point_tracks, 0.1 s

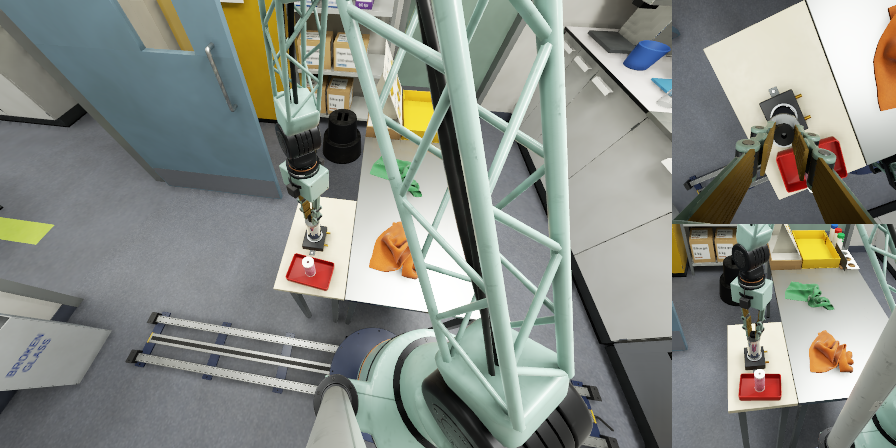R -90 -30 821, 0 52 85, 76 55 -34, 29. Camera 870, 0 -52 -85
0: (307.0, 193.9, 0.718)
1: (305.7, 211.2, 0.829)
2: (315.3, 218.3, 0.812)

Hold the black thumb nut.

0: (307.1, 193.9, 0.718)
1: (309.2, 212.7, 0.825)
2: (311.7, 216.8, 0.816)
